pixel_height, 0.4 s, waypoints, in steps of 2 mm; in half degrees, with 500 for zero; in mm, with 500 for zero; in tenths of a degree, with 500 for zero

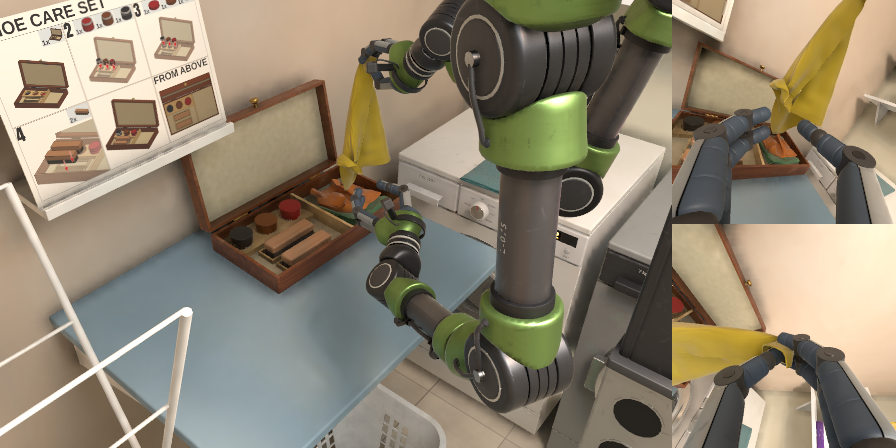R 62 468 1172, -52 22 83, -2 -97 24, 0, tips 0 -3 143, 12 1 147, -12 1 146. L 66 693 1063, -41 -9 91, 87 -34 36, 29, tips 0 23 145, 12 -23 147, -12 -22 147. Base. Camera 1815, 0 59 81, 100 1 0

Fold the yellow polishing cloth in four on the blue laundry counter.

R369060674500500500500t500525483i500475484m500478486 L371191561500500500501t500501500i500500500m500500500 B500500500
